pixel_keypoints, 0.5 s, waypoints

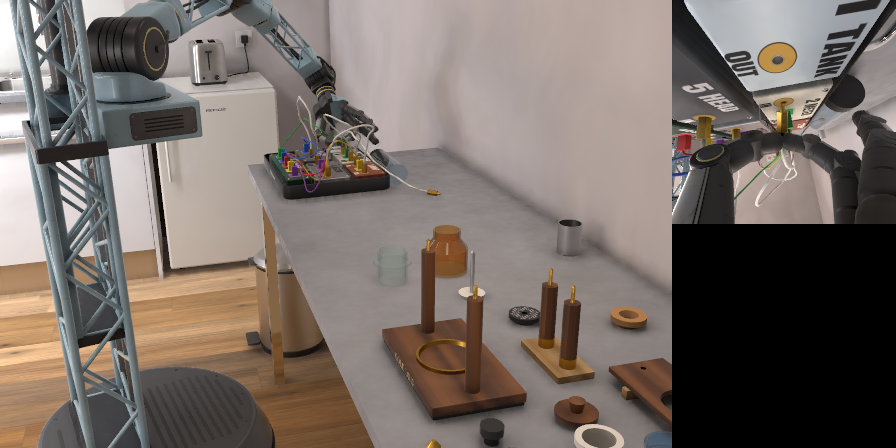R 20 -245 2217, 27 82 -51, 96 -28 7, 0, tips 0 -13 159, 30 97 175, 0 6 162, -30 97 175. Base. Camera 599, -3 -94 -33

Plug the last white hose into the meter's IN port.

R495331501502378502511374502t500505497i500500500m500492495r500500500 B500500500
